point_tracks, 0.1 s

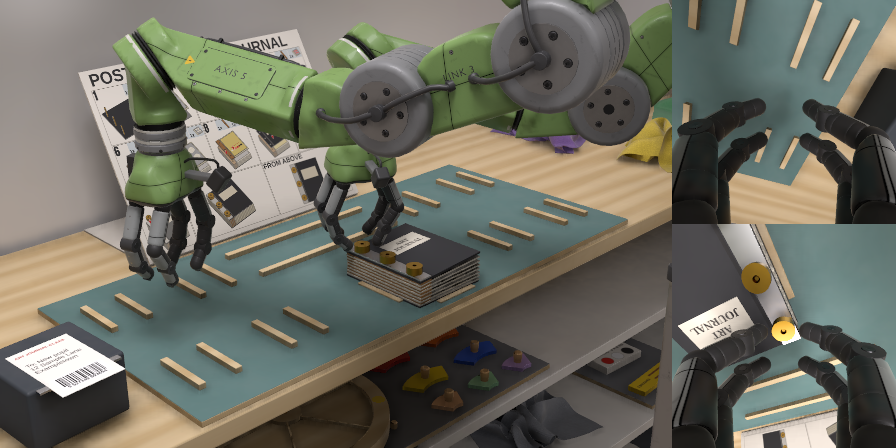R 30 13 1424, -2 88 48, -94 15 -30, 28, tips 18 -22 147, 18 22 147, -18 22 147, -18 -21 147. L -199 49 1245, 2 92 38, -48 35 -81, 32, tips 18 24 147, 18 -24 146, -18 -24 147, -18 24 146. Base. Camera 626, -2 -92 -38
0: (359.4, 153.4, 1.367)
1: (373.0, 229.5, 1.431)
2: (340.7, 234.6, 1.417)
3: (0.018, -0.022, 0.147)
4: (0.018, 0.022, 0.147)
5: (-0.018, 0.022, 0.147)
6: (-0.018, -0.021, 0.147)
10: (162.6, 170.4, 1.199)
11: (157.4, 271.8, 1.224)
12: (183.7, 255.5, 1.266)
13: (0.018, 0.024, 0.147)
14: (0.018, -0.024, 0.146)
15: (-0.018, -0.024, 0.147)
16: (-0.018, 0.024, 0.146)
base: (0.000, 0.000, 0.000)

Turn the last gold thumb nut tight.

0: (354.4, 150.3, 1.373)
1: (367.8, 227.6, 1.435)
2: (339.2, 235.8, 1.410)
4: (0.018, 0.023, 0.147)
6: (-0.018, -0.022, 0.147)
10: (162.7, 170.4, 1.199)
11: (157.5, 271.8, 1.224)
12: (183.8, 255.5, 1.266)
13: (0.018, 0.023, 0.147)
14: (0.018, -0.025, 0.147)
15: (-0.018, -0.023, 0.147)
16: (-0.018, 0.023, 0.146)
